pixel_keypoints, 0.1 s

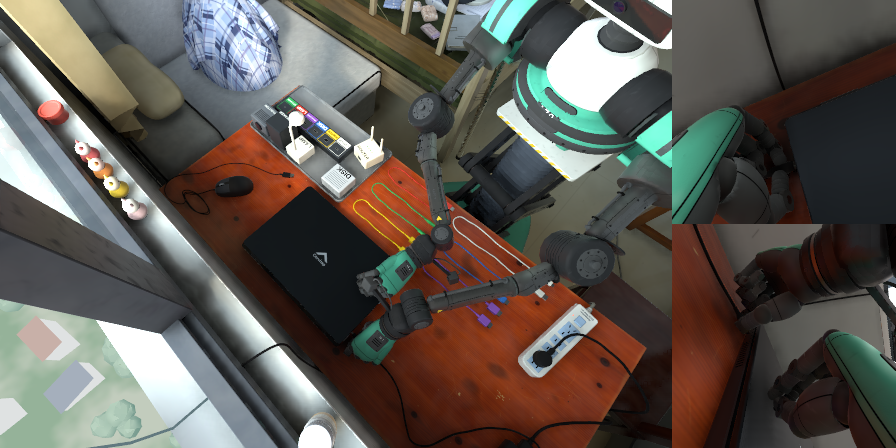R 79 162 844, -67 32 67, -46 53 -71, 0, tips 12 43 122, 21 50 125, 3 51 125, -13 51 122, -28 53 109. L 50 282 837, -17 24 96, 64 -71 29, 0, tips 14 -39 105, 19 -56 107, 7 -45 63, -11 -43 56, -22 -42 51. Base. Camera 878, -3 -41 -91

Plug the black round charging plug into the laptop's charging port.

R568580504532591504529599504t501500499i501498499m500498499r500500500l500501500 L528667506520654506513668504t508475479i507527477m500500500r500500500l500500500 B500500500
